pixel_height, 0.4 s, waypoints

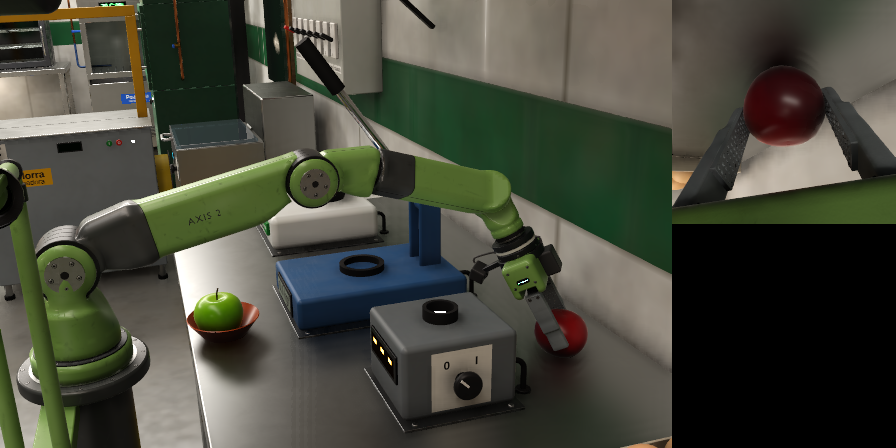R 316 508 989, 45 88 -15, 34 -1 94, 71. Camera 544, -1 31 95, 100 4 0

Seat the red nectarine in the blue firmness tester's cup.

R561330038500500500499
